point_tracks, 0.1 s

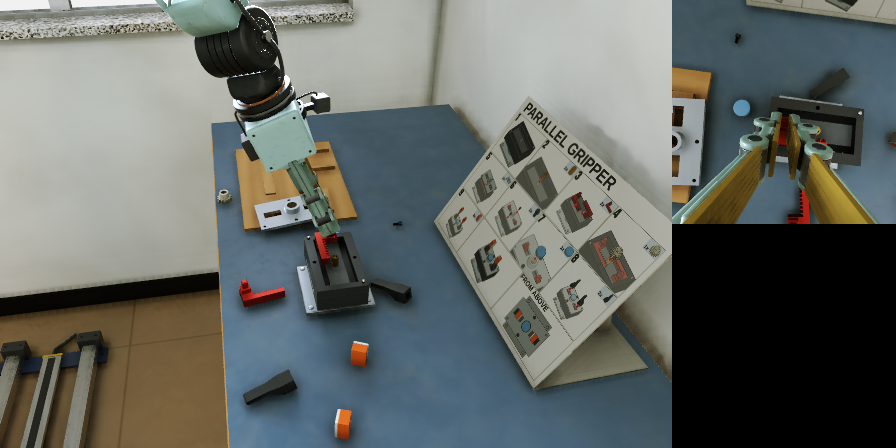R -18 -7 996, 35 71 62, 19 59 -78, 9. Camera 710, 1 -80 -60
0: (297.7, 165.5, 0.922)
1: (323.2, 214.4, 1.007)
2: (326.1, 224.1, 0.985)

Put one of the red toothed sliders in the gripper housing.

0: (296.0, 170.2, 0.926)
1: (323.0, 219.3, 1.008)
2: (325.1, 226.1, 0.992)
